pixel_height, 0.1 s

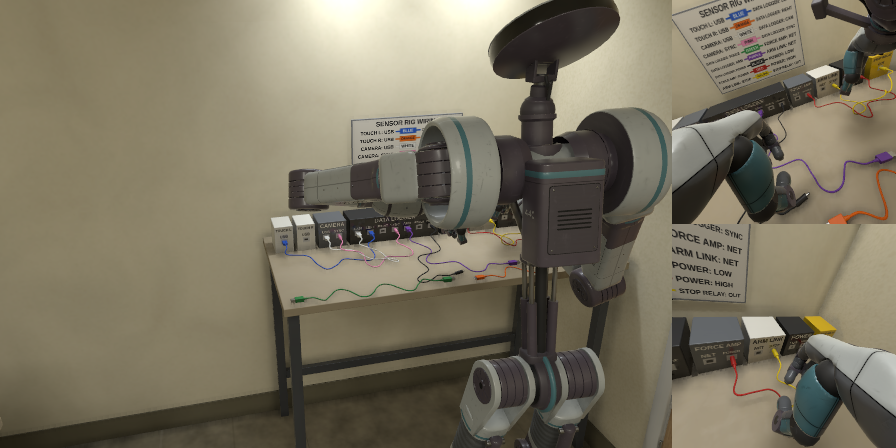R 579 703 1862, -23 97 13, 49 0 87, 11, tips 24 36 133, 26 81 135, 9 54 93. L 389 700 1646, 24 97 8, 27 1 -96, 10, tips 24 -37 133, 26 -80 136, 8 -54 93. Base. Camera 817, -1 36 93, 100 2 0

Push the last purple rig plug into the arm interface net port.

R495217115500500500499t500500500i500500500m500500500 L456240117500500500501t500500500i500500500m500500500 B505467491
